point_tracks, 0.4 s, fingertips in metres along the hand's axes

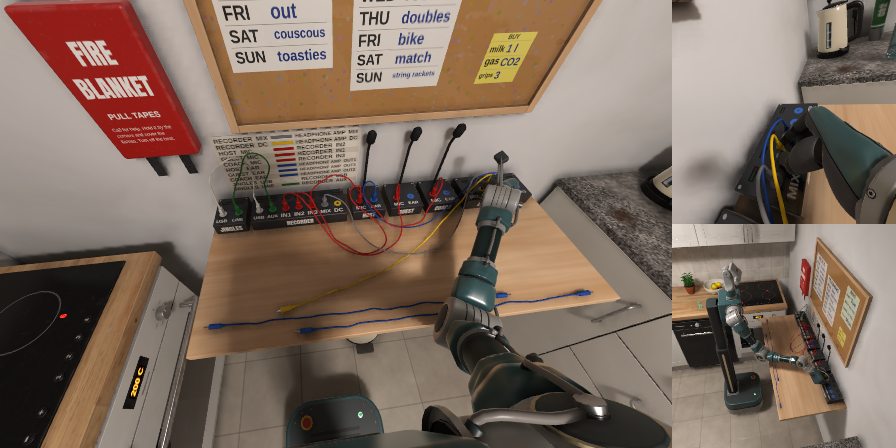R 480 -126 782, -8 -23 97, 99 -11 6, 0, tips 18 38 124, 16 57 126, 7 45 62, -10 43 56, -22 42 51. Base. Head -7 52. Camera 1528, 0 -62 -78
0: (515.1, 186.7, 0.666)
1: (482.3, 183.8, 0.782)
2: (488.3, 183.1, 0.783)
3 thumb: (0.018, 0.038, 0.124)
4 index: (0.016, 0.057, 0.126)
5 middle: (0.007, 0.045, 0.062)
6 ring: (-0.010, 0.043, 0.056)
7 little: (-0.022, 0.042, 0.051)
base: (0.000, 0.000, 0.000)
head: (-0.121, 0.900)

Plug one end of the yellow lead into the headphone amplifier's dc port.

0: (509.0, 191.0, 0.677)
1: (478.7, 187.7, 0.793)
2: (484.8, 186.8, 0.793)
3 thumb: (0.020, 0.066, 0.110)
4 index: (0.023, 0.025, 0.109)
7 little: (-0.021, 0.041, 0.052)
